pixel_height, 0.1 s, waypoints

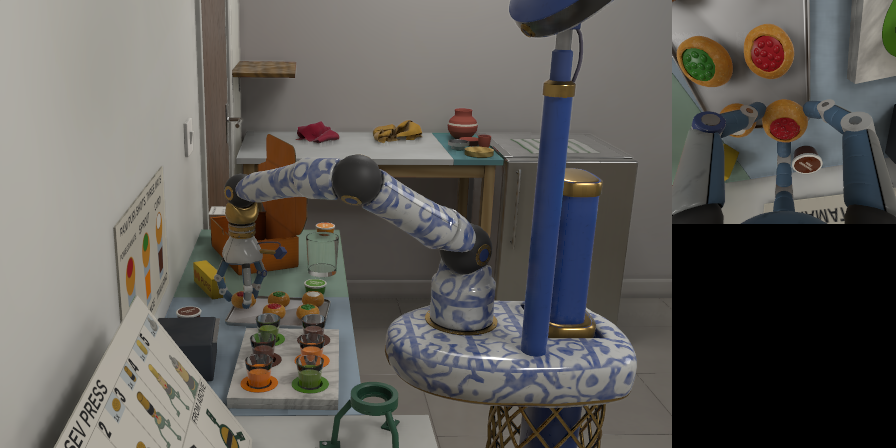R -202 690 1647, 0 100 0, -68 0 -74, 48, tips 0 -31 146, 28 16 147, -28 16 146. Base. Camera 747, 0 30 95, 100 -1 0

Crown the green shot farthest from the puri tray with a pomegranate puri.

R248280110500500500485t500502499i497498499m503498499 B500500500
